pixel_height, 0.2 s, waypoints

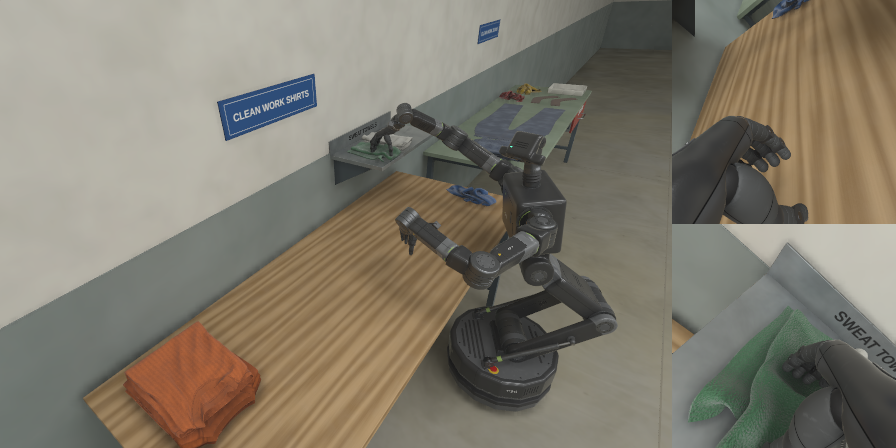R 187 684 1749, -1 100 1, -82 -1 57, 87, tips 15 -4 125, 21 98 125, 4 98 125, -12 97 122, -28 95 106. L 263 913 1261, 0 100 0, -26 0 -97, 50, tips 15 -14 125, 21 -79 126, 4 -80 126, -12 -80 122, -27 -82 110. Base. Camera 1045, -3 53 85, 100 5 0

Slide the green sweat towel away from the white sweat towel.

R384151361500500499491t500507501i500495501m500496501r500494500l500497502 L411246133t500500500i500500500m500500500r500501500l500500500 B500500500
